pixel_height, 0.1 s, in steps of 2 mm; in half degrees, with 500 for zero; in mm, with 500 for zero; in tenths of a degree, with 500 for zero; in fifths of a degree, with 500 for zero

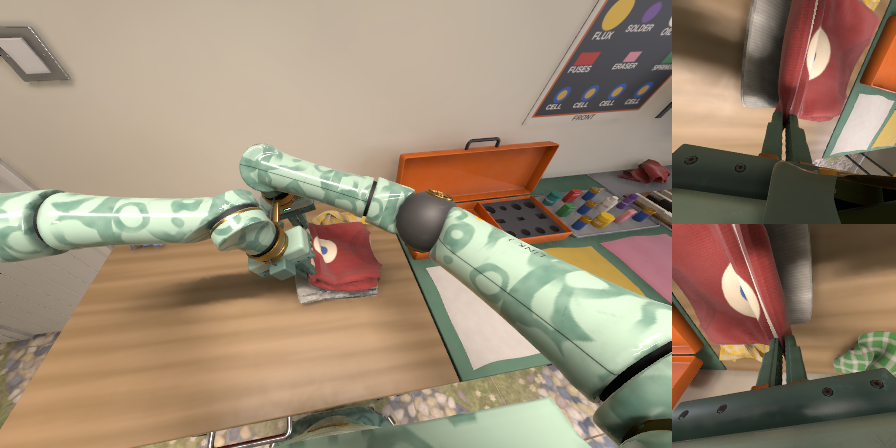R -87 428 384, 20 96 20, -96 23 -18, 6. L -63 424 249, 38 91 15, 90 -40 16, 6. Base. Head -8 48. Camera 1348, 0 74 67, 100 0 0

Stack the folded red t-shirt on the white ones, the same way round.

R299226455503500494499 L303272456501500494499 B500500500
